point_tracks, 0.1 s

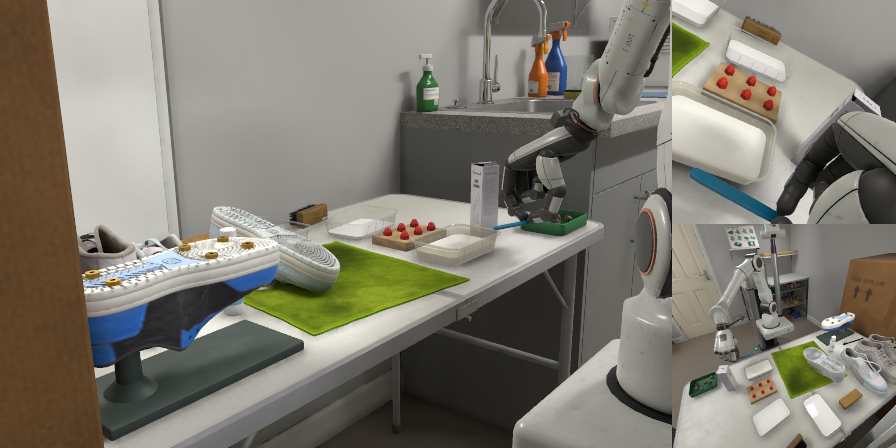R 364 -2 1248, -3 98 21, -54 -19 82, 0, tips 24 51 155, 26 76 158, 10 63 90, -15 61 80, -31 60 72. Base. Camera 1072, -3 -97 -24
0: (532.8, 158.9, 1.223)
1: (531.0, 222.9, 1.240)
2: (522.8, 220.9, 1.256)
3: (0.024, 0.051, 0.155)
4: (0.026, 0.076, 0.158)
5: (0.010, 0.063, 0.090)
6: (-0.015, 0.061, 0.080)
7: (-0.031, 0.060, 0.072)
base: (0.000, 0.000, 0.000)

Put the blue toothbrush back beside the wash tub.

0: (532.4, 161.5, 1.223)
1: (531.0, 225.4, 1.241)
2: (522.8, 223.4, 1.257)
3: (0.027, 0.063, 0.149)
4: (0.028, 0.066, 0.151)
5: (0.010, 0.064, 0.089)
6: (-0.014, 0.062, 0.080)
